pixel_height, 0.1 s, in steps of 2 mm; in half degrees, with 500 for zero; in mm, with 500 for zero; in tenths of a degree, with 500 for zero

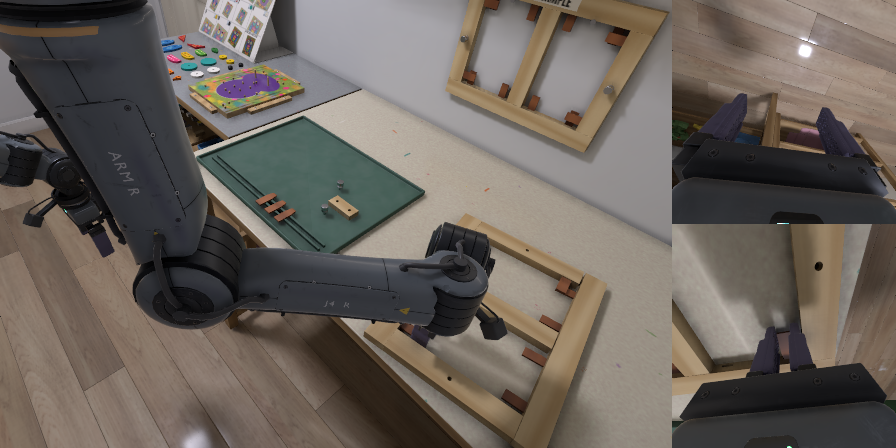R 183 580 338, 0 100 0, -62 0 -79, 18. L -538 701 637, 0 100 0, -75 0 66, 94. Base. Camera 1395, 4 69 72, 100 -6 0

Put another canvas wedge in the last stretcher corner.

R419331407500500500499 L095238347 B500500500
